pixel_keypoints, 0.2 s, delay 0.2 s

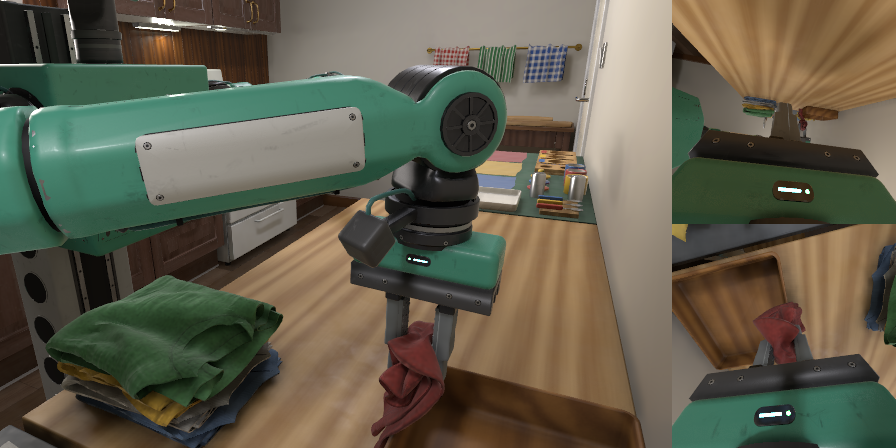R 70 120 399, -2 94 33, -90 -16 41, 25. L 142 -86 945, -33 83 -46, 91 13 -40, 0. Base. Camera 352, -1 -95 -32

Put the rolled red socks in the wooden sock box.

R632547469647756467598736464 L582371500574436499562435501 B500500500
